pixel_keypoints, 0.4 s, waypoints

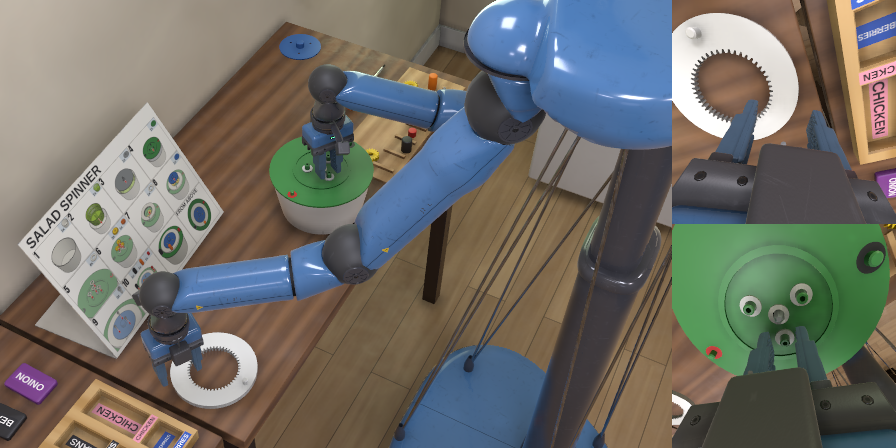R -17 -117 1890, 0 67 74, 86 -37 34, 27. L -287 265 1652, -1 67 74, -86 37 -35, 56. Base. Camera 1458, 0 -67 -74

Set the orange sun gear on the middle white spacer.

R510313505494383505520375504 L335658500 B500500500
